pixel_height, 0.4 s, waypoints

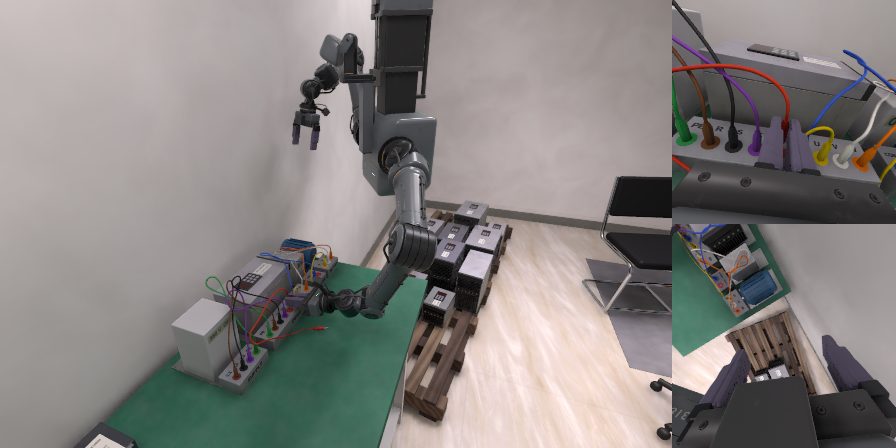R -136 334 1399, -16 98 -8, -74 -7 67, 94. L -167 728 914, -90 22 38, 39 0 92, 10. Base. Camera 817, -1 45 90, 100 2 0

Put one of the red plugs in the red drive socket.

R303143483 L290299085500500500490 B500500500
